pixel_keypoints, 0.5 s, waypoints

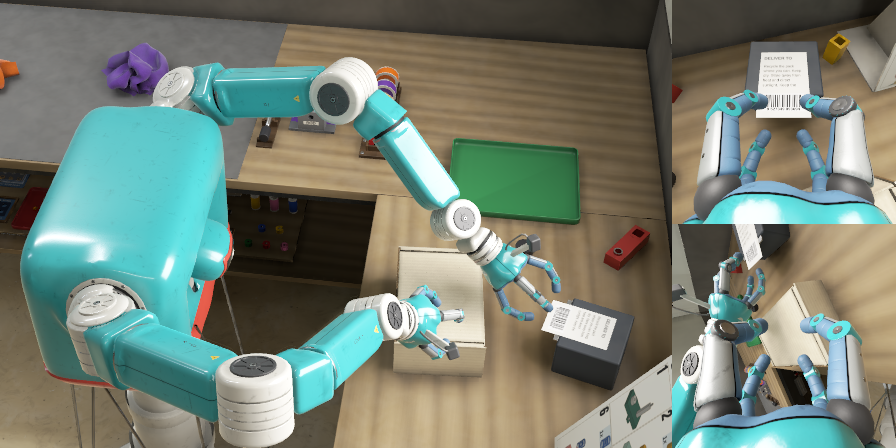R 169 161 1681, 53 11 84, -83 28 49, 51, tips 0 -32 123, 32 0 123, 0 33 123, -33 0 123. L 357 134 1800, 72 66 20, 11 18 -98, 50, tips 0 32 123, 32 0 123, 0 -31 123, -31 0 123. Base. Camera 1454, -1 -72 -69

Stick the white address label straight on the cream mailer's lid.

R567643500610643506594649494t500513497i484500495m500484495r516500495 L667561503721636501708619504t500500500i500500500m500500500r500500500 B500500500
